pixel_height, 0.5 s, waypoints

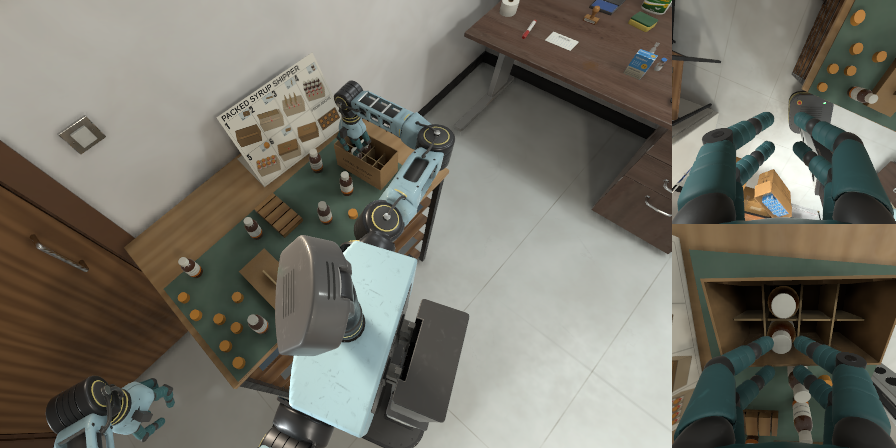R -57 1001 824, 0 100 -1, 76 0 -65, 20, tips 18 -18 131, 19 18 131, -19 18 131, -19 -18 131. L -474 819 21, 0 100 0, 37 0 93, 20, tips 19 18 131, 19 -18 131, -19 -18 131, -19 18 131. Base. Camera 1148, -11 88 47, 99 12 0

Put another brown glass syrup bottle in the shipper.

R323187176501500499499t500500500i500501501m500501500r500500500 L156408329500500500501t500500500i500499500m500499500r500501500
